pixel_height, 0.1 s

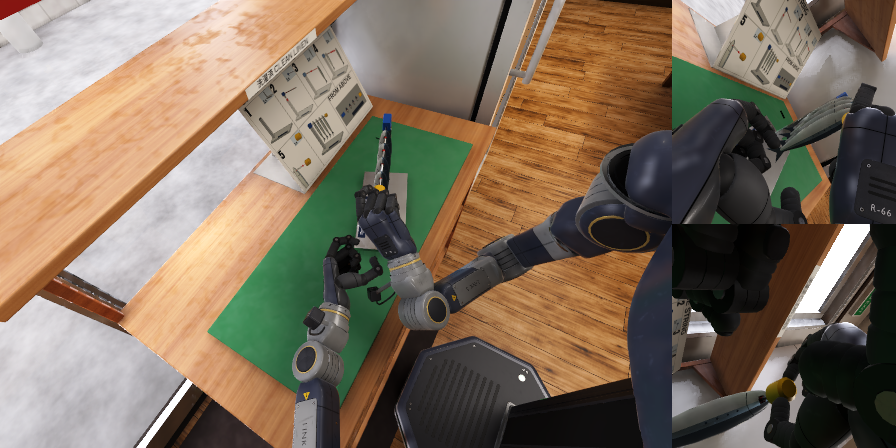R 35 488 403, 15 -5 99, -70 -71 7, 8, tips 18 31 106, 18 62 109, 6 45 63, -10 43 56, -22 41 51. L 7 563 319, 80 -4 60, 59 -8 -80, 26, tips 16 -19 106, 16 -75 108, 6 -43 74, -10 -40 66, -21 -39 60. Base. Camera 695, -9 83 56, 99 10 0

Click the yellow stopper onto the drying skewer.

R380187205499502500492t503521489i505477486m500500500r500500500l501499501 L368246131500500500499i500500500m500500500r500500500l500500499 B500500500
